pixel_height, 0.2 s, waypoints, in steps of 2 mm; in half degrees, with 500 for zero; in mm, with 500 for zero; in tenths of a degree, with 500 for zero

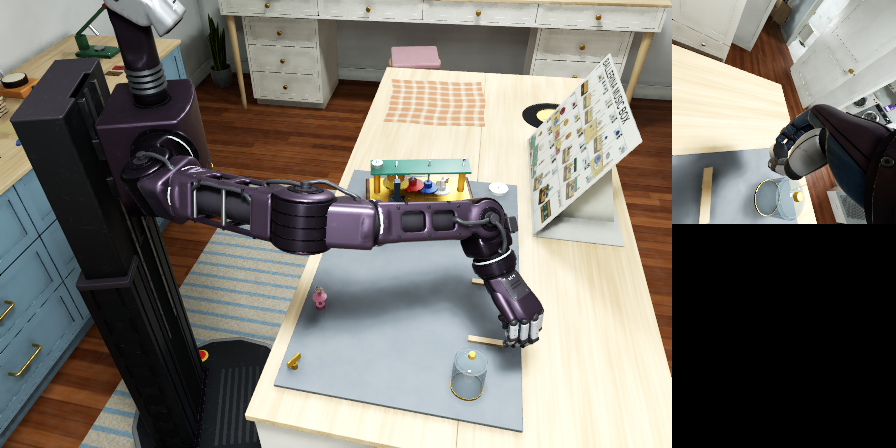R 256 698 560, -1 100 0, 60 0 -80, 19, tips 13 22 104, 18 54 105, 3 53 105, -11 47 102, -23 50 91. Base. Camera 1704, -3 64 77, 100 5 0

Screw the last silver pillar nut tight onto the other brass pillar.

R514330503500500500486t501509498i499494499m500496498r500499500l500501501 B502507500
